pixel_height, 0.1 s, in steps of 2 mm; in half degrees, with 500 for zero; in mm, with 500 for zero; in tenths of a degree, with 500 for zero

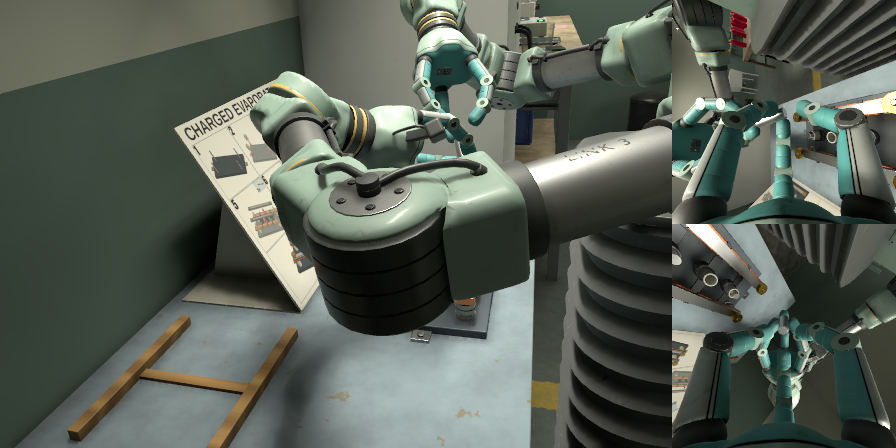R 145 199 784, 2 62 -79, 9 -78 -61, 31, tips 0 -24 146, 21 12 147, -20 12 147. L 137 237 729, 82 40 42, 12 59 -80, 19, tips 0 24 146, 15 -7 149, -10 -7 147. Base. Camera 1289, -3 39 92, 100 8 0

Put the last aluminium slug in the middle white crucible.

R457130540499500500501t500500500i500500499m500500500 L457161526500500500486t500499499i495501498m506500498 B500500500
